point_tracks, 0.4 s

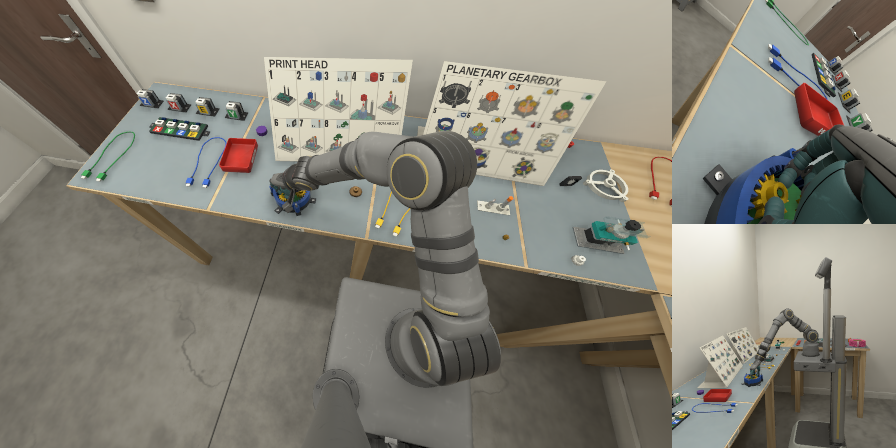R -156 -87 772, -1 41 91, -79 -56 24, 5, tips 15 26 90, 16 49 92, 6 38 52. Base. Camera 686, 0 -46 -89
0: (275.5, 170.3, 0.663)
1: (286.6, 196.4, 0.769)
2: (280.4, 192.0, 0.775)
3: (0.015, 0.026, 0.090)
4: (0.016, 0.049, 0.092)
5: (0.006, 0.038, 0.052)
base: (0.000, 0.000, 0.000)

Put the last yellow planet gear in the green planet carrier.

0: (275.5, 170.3, 0.663)
1: (287.5, 197.0, 0.769)
2: (279.4, 191.3, 0.777)
3: (0.015, 0.020, 0.090)
4: (0.015, 0.055, 0.092)
5: (0.006, 0.038, 0.053)
